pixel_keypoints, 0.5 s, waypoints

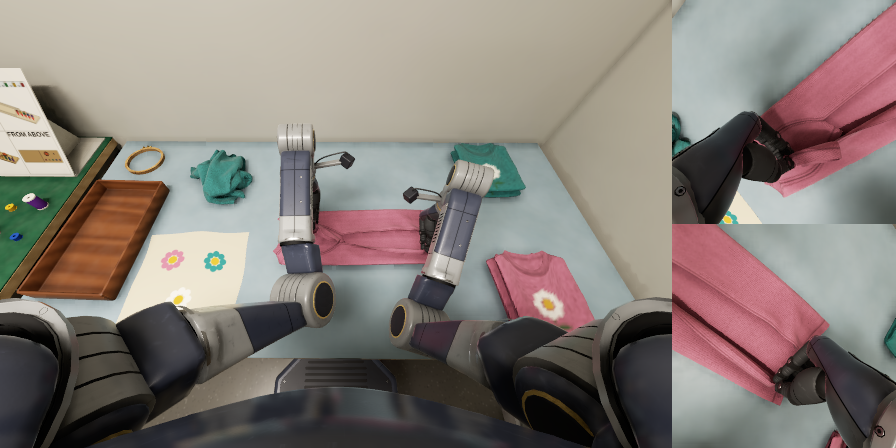R 243 60 668, 0 92 39, 0 -39 92, 0, tips 13 41 124, 21 49 125, 3 48 126, -12 47 121, -28 49 110. L -62 1 656, 0 96 29, 0 29 -96, 0, tips 14 -39 125, 21 -51 126, 4 -50 125, -13 -47 122, -28 -49 109. Base. Head 0 58. Camera 630, 0 -53 -85

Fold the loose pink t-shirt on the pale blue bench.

R595468499t506533483i498482492m502490495r500500500l500500500 L477434568477501545477499545t505466483i498520491m500509495l500499500 B500500500
